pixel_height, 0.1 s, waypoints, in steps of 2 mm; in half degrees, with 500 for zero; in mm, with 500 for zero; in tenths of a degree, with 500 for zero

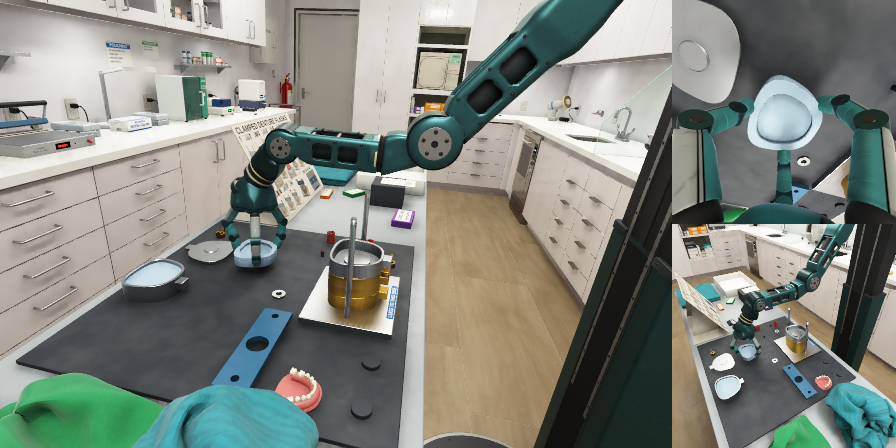R -153 355 710, 0 100 0, 95 0 -31, 80, tips 0 -46 152, 44 25 152, -42 24 152. Base. Camera 1287, 2 38 93, 100 -5 0

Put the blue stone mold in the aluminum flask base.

R261241476500500500485t500533489i456475481m543476480 B500500500
